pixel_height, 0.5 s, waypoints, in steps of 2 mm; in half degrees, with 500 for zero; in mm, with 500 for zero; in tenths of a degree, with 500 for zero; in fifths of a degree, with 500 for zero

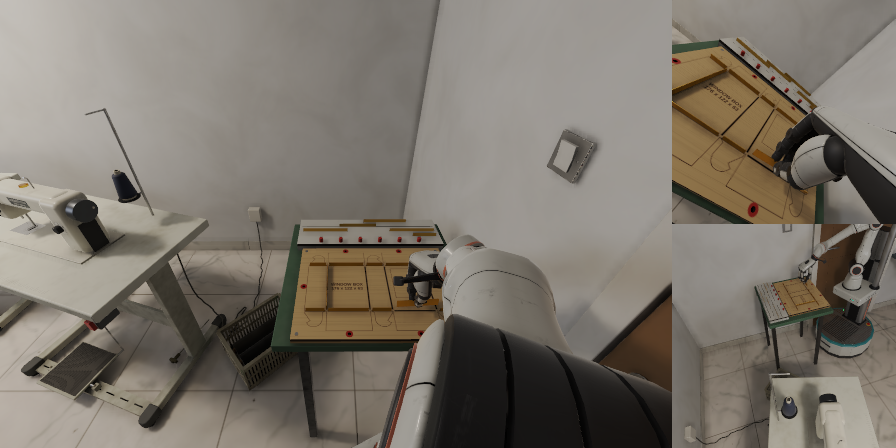R 220 601 492, 5 100 1, 0 -1 100, 0, tips 22 58 176, 34 76 178, 9 76 178, -14 60 80, -31 59 72. Base. Head -23 36. Camera 1473, 0 59 81, 100 0 0

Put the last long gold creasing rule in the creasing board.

R417300430499500500500t502518493i498491497m499492497r500500500l501499500 B500500500
